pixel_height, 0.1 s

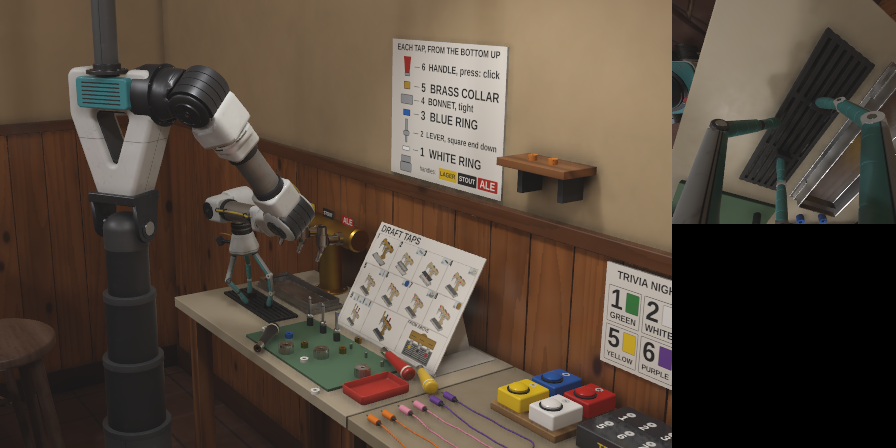R -247 859 2444, 8 100 5, 85 -9 52, 81, tips 0 -12 196, 57 27 200, -59 28 200. Base. Camera 882, 0 25 97, 100 0 0

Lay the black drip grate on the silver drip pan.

R251287055500500500485t500500500i483496500m517496500 B500500500
